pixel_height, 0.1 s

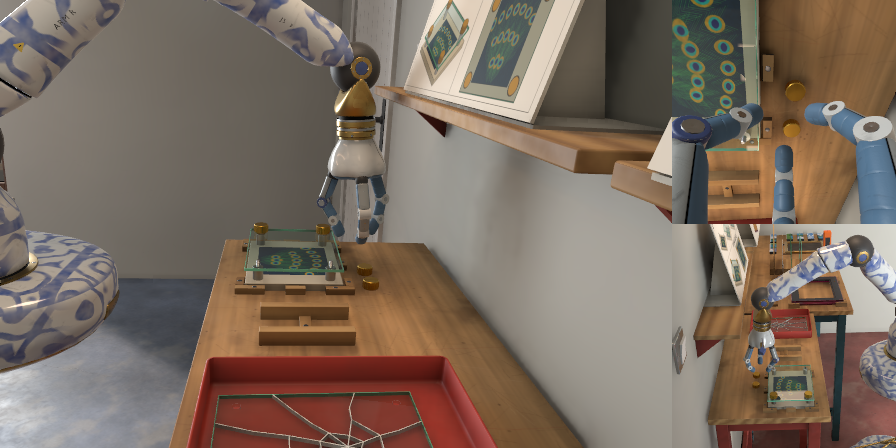R 49 262 844, 8 100 1, 93 -7 -35, 43, tips 0 -29 147, 26 15 147, -25 15 146. Base. Camera 342, 2 29 96, 100 -6 0

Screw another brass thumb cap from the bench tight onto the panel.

R364233080496445498499t500500500i500500500m500500500 B500500500
